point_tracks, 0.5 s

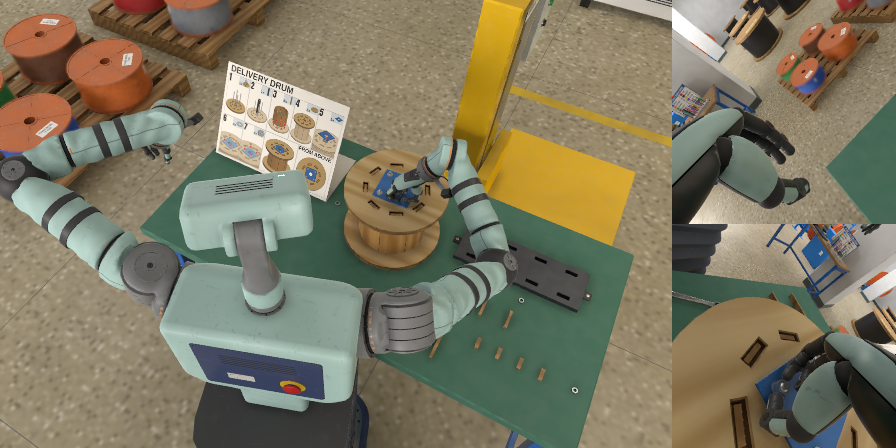R 174 -59 1379, 2 58 82, -99 -9 9, 8, tips 15 24 91, 15 54 91, 6 36 60. L -420 -162 1269, 2 57 82, 83 45 -33, 27, tips 13 -20 104, 18 -59 105, 3 -59 105. Base. Camera 1289, -1 -57 -82
0: (405.9, 170.2, 1.281)
1: (407.3, 200.9, 1.378)
2: (396.4, 200.0, 1.380)
3: (0.015, 0.024, 0.091)
4: (0.015, 0.054, 0.091)
5: (0.006, 0.036, 0.060)
10: (144.4, 119.1, 1.171)
11: (166.9, 159.7, 1.262)
12: (153.0, 151.7, 1.277)
13: (0.013, -0.020, 0.104)
14: (0.018, -0.059, 0.105)
15: (0.003, -0.059, 0.105)
base: (0.000, 0.000, 0.000)

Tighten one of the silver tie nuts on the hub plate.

0: (405.6, 170.3, 1.279)
1: (403.8, 196.8, 1.385)
2: (398.8, 204.4, 1.370)
4: (0.015, 0.055, 0.092)
5: (0.006, 0.036, 0.061)
10: (144.0, 119.1, 1.171)
11: (166.7, 159.7, 1.262)
12: (152.7, 151.8, 1.278)
